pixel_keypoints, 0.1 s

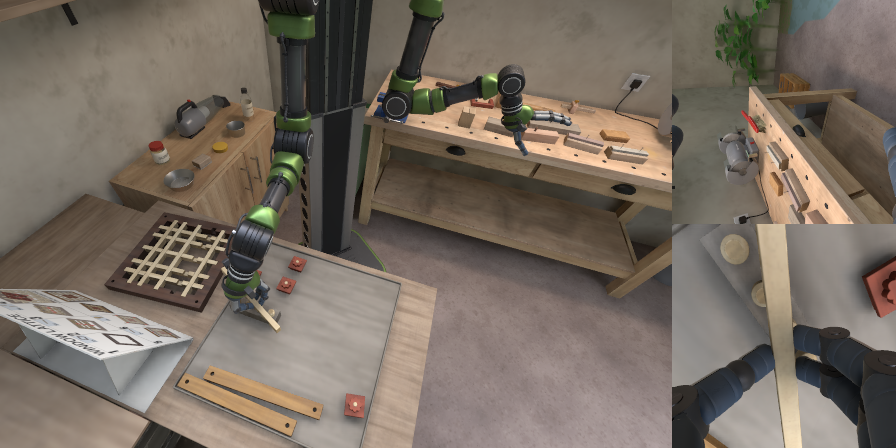R -221 211 850, 6 59 80, 70 -60 39, 7, tips 0 -13 144, 12 12 146, -12 12 146. L 689 -288 1041, 85 50 16, -43 50 75, 126, tips 0 75 145, 12 -74 147, -12 -74 147. Base. Camera 882, 4 -66 -75

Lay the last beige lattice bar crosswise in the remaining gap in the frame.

R388568526400602526407597519t500528484i500476489m500476488 L678339500i500500500m500500500 B500500500
